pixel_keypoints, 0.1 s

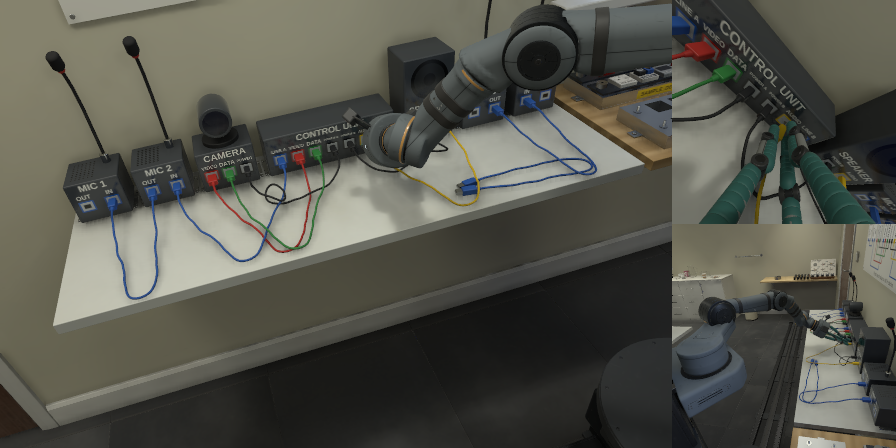R 77 -184 1124, -16 -16 97, -21 -96 -19, 14. Base. Camera 1389, -11 -77 -63

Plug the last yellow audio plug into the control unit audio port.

R547373504534380502532366505 B500500500
